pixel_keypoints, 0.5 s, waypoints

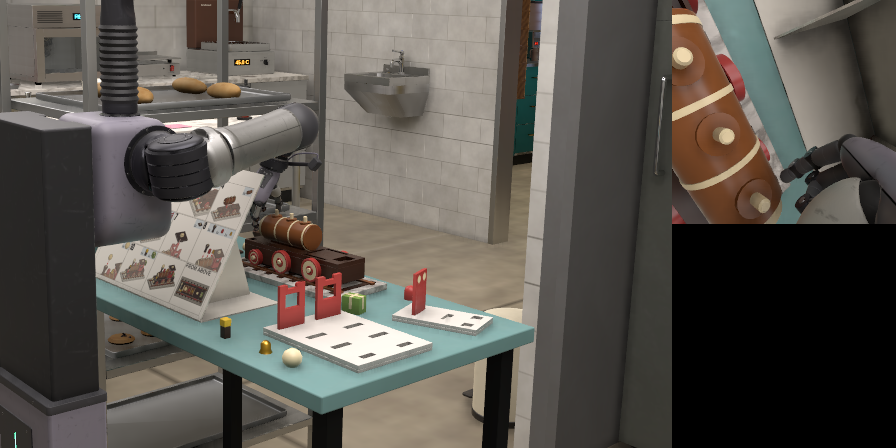R -151 -16 2260, 6 70 71, -64 57 -51, 41, tips 13 3 104, 13 76 106, 5 37 62, -9 34 55. Base. Camera 615, 2 -97 -22

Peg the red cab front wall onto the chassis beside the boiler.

R455403465479465457452485460t500496500i500505500m500500499r500499500 B500500500
